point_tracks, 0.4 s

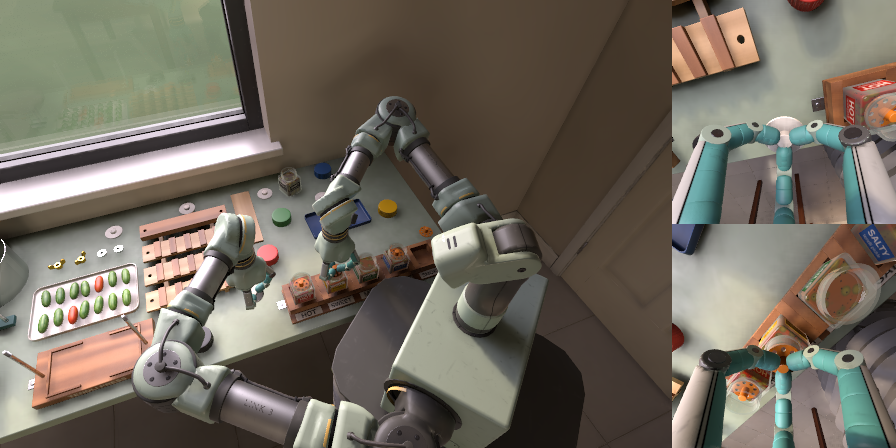R -3 118 1001, 0 65 76, 51 66 -55, 8, tips 0 -13 132, 10 6 132, -10 5 132. L -203 172 959, 0 64 76, 80 -46 39, 12, tips 0 15 132, 13 -6 132, -12 -6 133. Base. Camera 929, 1 -65 -76
0: (333.9, 240.5, 0.909)
1: (330.9, 265.2, 1.009)
2: (336.6, 273.2, 0.993)
3: (0.000, -0.013, 0.132)
4: (0.010, 0.006, 0.132)
5: (-0.010, 0.005, 0.132)
10: (243.7, 265.9, 0.867)
11: (258.1, 289.8, 0.965)
12: (246.5, 296.8, 0.953)
13: (0.000, 0.015, 0.132)
14: (0.013, -0.006, 0.132)
15: (-0.012, -0.006, 0.133)
base: (0.000, 0.000, 0.000)

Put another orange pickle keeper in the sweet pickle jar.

0: (333.7, 237.5, 0.901)
1: (329.9, 261.5, 1.003)
2: (337.3, 272.0, 0.982)
3: (0.000, -0.018, 0.132)
4: (0.013, 0.008, 0.132)
5: (-0.013, 0.007, 0.132)
10: (243.7, 265.9, 0.867)
11: (256.0, 291.1, 0.963)
12: (248.8, 295.4, 0.955)
13: (0.000, 0.011, 0.129)
14: (0.007, -0.002, 0.129)
15: (-0.006, -0.002, 0.129)
base: (0.000, 0.000, 0.001)
